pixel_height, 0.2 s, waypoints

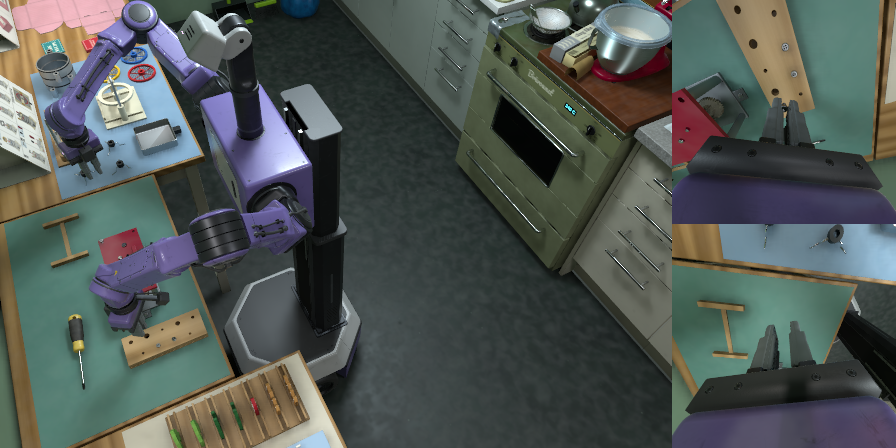R -682 1169 1088, 0 100 1, 73 0 69, 20. L -465 1220 621, 0 100 0, -9 0 -100, 10. Base. Camera 1309, 1 79 61, 100 -1 0

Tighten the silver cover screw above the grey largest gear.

R093183137499459500499 L144286127500490499490 B500500500
